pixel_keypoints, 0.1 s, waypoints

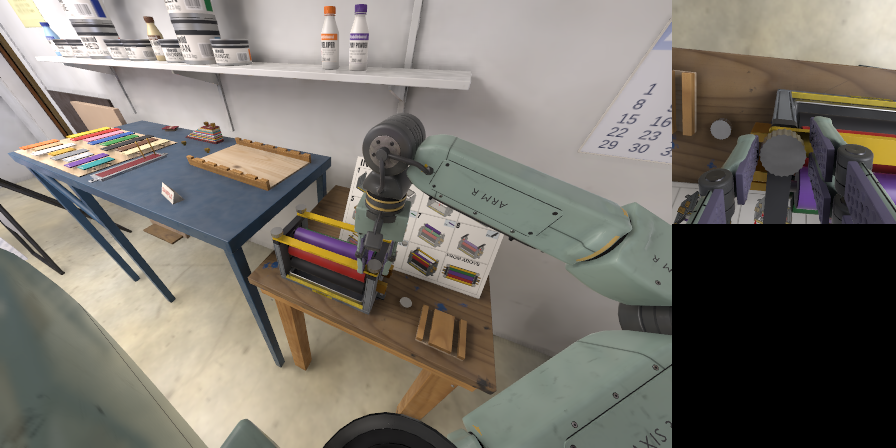R 79 80 462, 0 77 64, -94 -22 26, 35. Base. Head 32 39. Camera 1356, 0 -77 -64

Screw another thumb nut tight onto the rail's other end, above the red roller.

R545488501541561504533552497 E497500
